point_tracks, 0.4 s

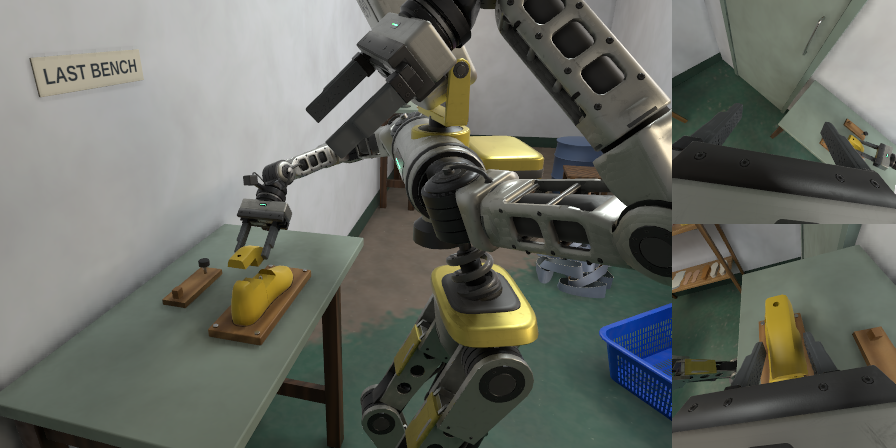R -184 60 1062, -22 86 -47, -96 -10 27, 53. L -6 -100 480, -73 67 17, -20 -45 87, 110. Base. Camera 592, -2 -92 -38
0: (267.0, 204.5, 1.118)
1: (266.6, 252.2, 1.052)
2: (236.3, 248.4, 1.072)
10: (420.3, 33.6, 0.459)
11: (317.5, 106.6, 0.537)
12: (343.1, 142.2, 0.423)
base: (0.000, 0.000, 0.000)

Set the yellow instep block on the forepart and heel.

0: (274.5, 215.8, 1.124)
1: (271.8, 262.2, 1.054)
2: (245.5, 258.9, 1.071)
10: (420.0, 33.7, 0.459)
11: (317.3, 106.7, 0.536)
12: (342.8, 142.3, 0.423)
